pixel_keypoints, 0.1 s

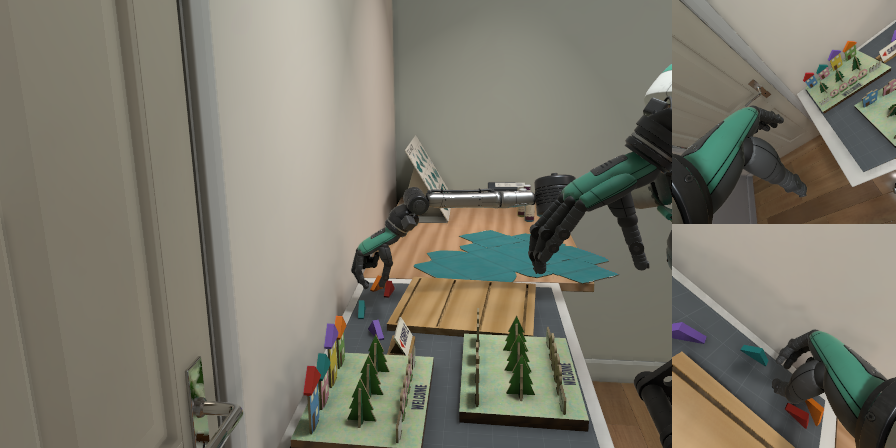R 91 140 1618, 5 97 26, -100 2 10, 23, tips 15 28 124, 24 66 125, 6 66 125, -10 40 66, -21 39 59. L 308 44 815, 5 97 25, 98 0 -20, 96, tips 15 12 123, 21 -106 124, 4 -106 125, -13 -107 122, -28 -104 102. Base. Camera 621, -4 -97 -25

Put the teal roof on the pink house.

R534514490544584495524584495t500500500i500500500m500500500r500500499l500500500 L755407500 B500500500
